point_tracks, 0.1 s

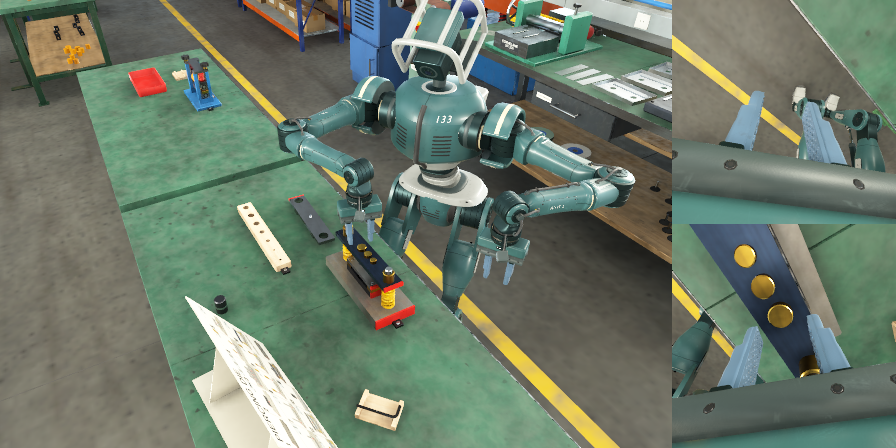R 66 38 1447, 5 80 60, -98 16 -14, 46. L 401 129 1320, 4 79 61, -85 -29 43, 40. Base. Camera 1067, -4 -79 -61
0: (358.3, 200.6, 1.375)
1: (370.8, 234.7, 1.452)
2: (347.5, 238.7, 1.442)
10: (503.3, 237.2, 1.247)
11: (484.1, 270.7, 1.333)
12: (507.6, 278.7, 1.307)
base: (0.000, 0.000, 0.000)

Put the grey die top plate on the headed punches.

0: (349.4, 187.7, 1.399)
1: (367.7, 220.6, 1.479)
2: (333.7, 227.0, 1.463)
10: (503.2, 237.1, 1.247)
11: (484.0, 270.6, 1.333)
12: (507.5, 278.6, 1.307)
